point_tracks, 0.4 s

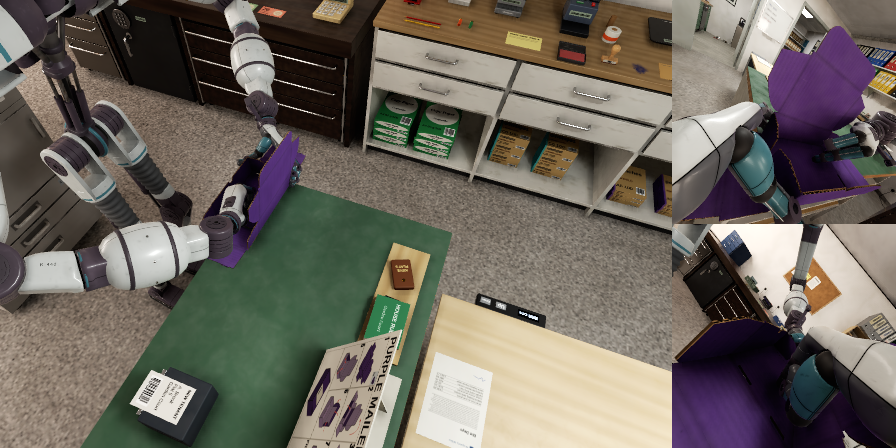R -252 -52 1295, 33 12 94, -7 -99 15, 0, tips 30 55 100, 26 60 153, 9 54 93. L -225 -157 1362, -37 92 -13, -92 -34 21, 119, tips 21 37 136, 30 -153 135, 6 -147 142. Base. Camera 1879, 3 -59 -81
0: (229.2, 198.8, 1.182)
1: (251.5, 209.0, 1.293)
2: (251.3, 202.5, 1.296)
3: (0.030, 0.055, 0.100)
4: (0.026, 0.060, 0.153)
5: (0.009, 0.054, 0.093)
10: (278.7, 139.9, 1.378)
11: (244.9, 166.8, 1.376)
12: (283.6, 180.6, 1.348)
13: (0.021, 0.037, 0.136)
14: (0.030, -0.153, 0.135)
15: (0.006, -0.147, 0.142)
base: (0.000, 0.000, 0.000)

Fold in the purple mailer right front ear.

0: (229.5, 200.3, 1.186)
1: (251.6, 210.6, 1.297)
2: (251.3, 204.2, 1.300)
3: (0.030, 0.054, 0.100)
4: (0.027, 0.056, 0.151)
5: (0.008, 0.055, 0.094)
10: (278.5, 140.3, 1.378)
11: (244.7, 167.3, 1.376)
12: (283.5, 181.1, 1.348)
13: (0.021, 0.023, 0.144)
14: (0.030, -0.143, 0.141)
15: (0.006, -0.133, 0.148)
